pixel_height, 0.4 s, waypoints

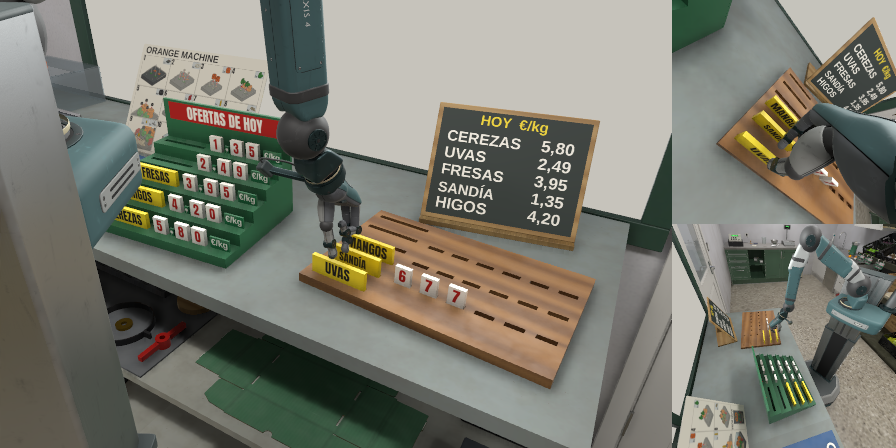R 16 483 768, 1 97 -23, 60 18 78, 9, tips 15 30 125, 15 64 126, 6 43 74. Base. Camera 567, 1 49 87, 100 -2 0

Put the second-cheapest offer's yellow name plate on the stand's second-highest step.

R338262052500500500501t500500500i501499500m500500500 B500500500
